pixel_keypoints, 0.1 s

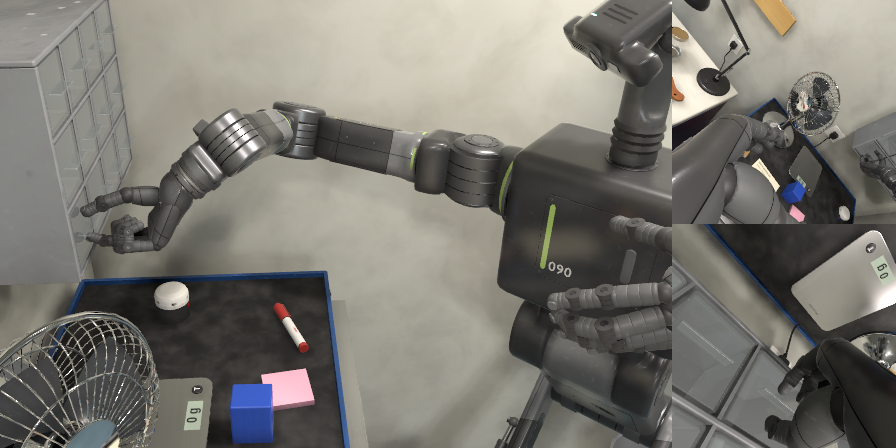R -331 0 924, -96 13 -26, -1 87 49, 13, tips 15 27 124, 15 66 125, 6 44 74, -10 40 66, -22 39 59. L 233 37 610, -66 -11 74, 64 -60 48, 96, tips 15 12 123, 21 -106 124, 4 -106 125, -13 -107 122, -28 -104 102. Camera 789, 1 -87 -49

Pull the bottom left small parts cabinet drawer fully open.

R347481499t500500500i500500500m500500500r500500500l500500500 L882595500784501500726622500
